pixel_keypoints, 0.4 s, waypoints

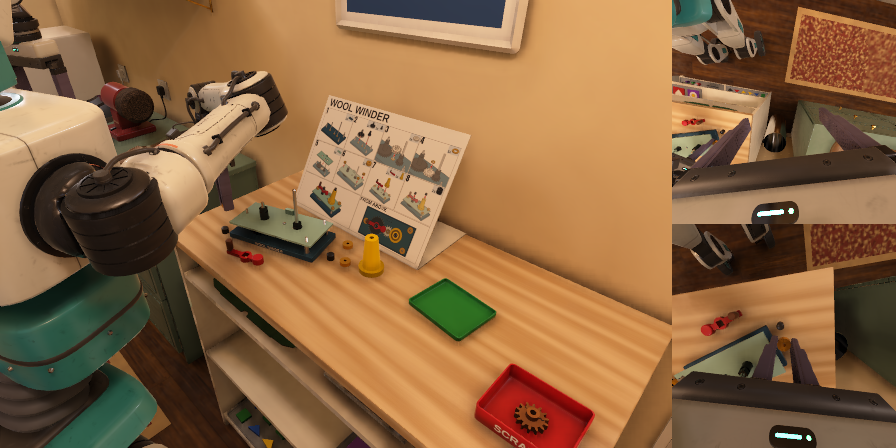R -267 -53 1087, 3 84 55, -45 -48 76, 24. L -619 -230 982, 3 84 54, -89 -22 40, 128. Base. Camera 1454, -3 -84 -54

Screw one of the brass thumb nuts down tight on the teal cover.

R395392491407461504399459478 L199260500
